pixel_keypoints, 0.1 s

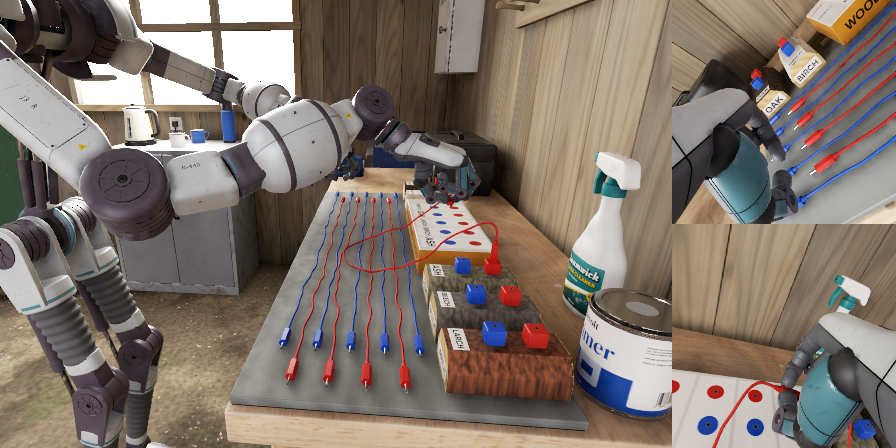R 238 -42 829, 30 86 41, 87 -7 -48, 0, tips 24 46 132, 28 70 135, 8 56 78. L 15 -143 1303, 11 83 55, -99 6 12, 3, tips 24 -41 133, 27 -76 136, 8 -54 93. Base. Camera 377, 0 -94 -33

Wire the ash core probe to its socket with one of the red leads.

R596390475608469485617468482t504519490i504480486m500500500 L500382500501433500506433500t500500500i500499500m500500500 B500500500
